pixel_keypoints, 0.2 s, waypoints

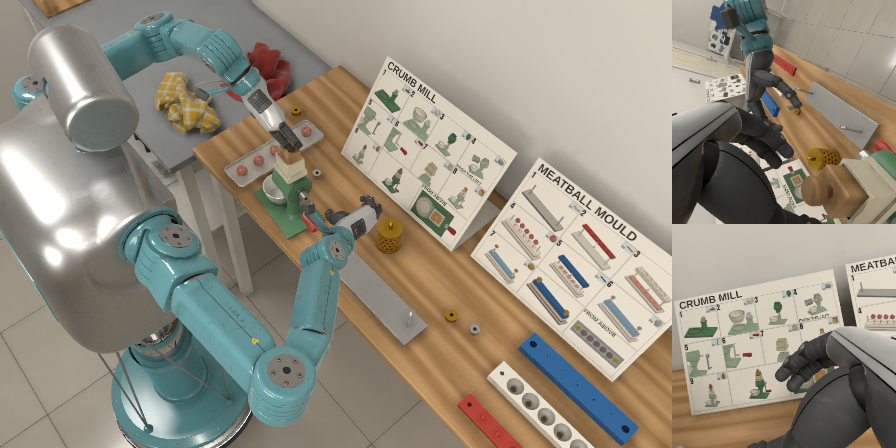R 25 -34 1311, -25 -28 93, 95 -28 17, 63, tips 15 8 124, 24 86 125, 7 86 125. L -112 -194 1314, 32 30 90, -59 -68 44, 60, tips 15 -9 125, 24 -84 126, 7 -84 125. Base. Camera 2150, 1 -56 -83

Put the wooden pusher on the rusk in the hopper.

R527498500491484500530466500t500500500i500500500m500500500 L414314504427335505450372503t500500500i500500500m500500500 B500500500
